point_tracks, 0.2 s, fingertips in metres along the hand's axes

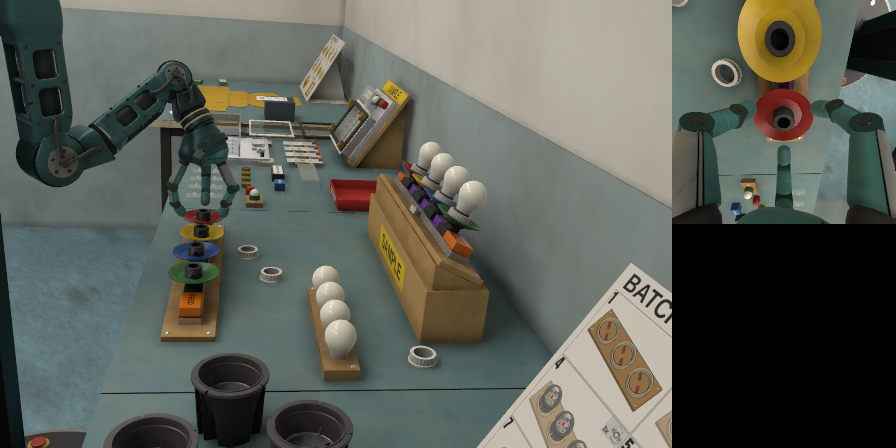R -260 -36 1311, -7 94 34, -91 -20 36, 73, tips 0 -45 152, 38 22 153, -39 22 152. Base. Camera 1318, 7 -94 -34
0: (202.9, 144.9, 1.270)
1: (222.5, 209.4, 1.294)
2: (182.9, 200.2, 1.328)
3 thumb: (0.000, -0.045, 0.152)
4 index: (0.038, 0.022, 0.153)
5 middle: (-0.039, 0.022, 0.152)
base: (0.000, 0.000, 0.000)

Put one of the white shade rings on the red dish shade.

0: (210.7, 131.1, 1.273)
1: (230.4, 195.6, 1.298)
2: (190.1, 187.1, 1.330)
4 index: (0.039, 0.022, 0.153)
5 middle: (-0.039, 0.023, 0.152)
